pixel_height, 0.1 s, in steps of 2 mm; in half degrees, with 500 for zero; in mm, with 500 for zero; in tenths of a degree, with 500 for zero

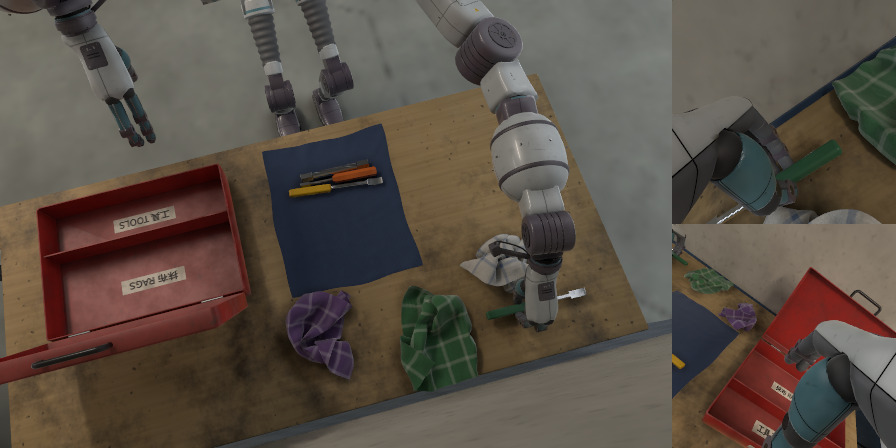R -417 849 507, 0 100 0, 31 0 -95, 119, tips 21 -14 152, 30 130 154, 6 130 155. L 388 1183 155, 1 100 0, -22 0 98, 14, tips 22 -39 153, 29 -73 154, 6 -73 155. Base. Camera 2020, -3 96 29, 100 4 0

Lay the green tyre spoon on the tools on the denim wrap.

R137104586500500500500t500500500 L524305431500500500486t502479493i500514495m500508497
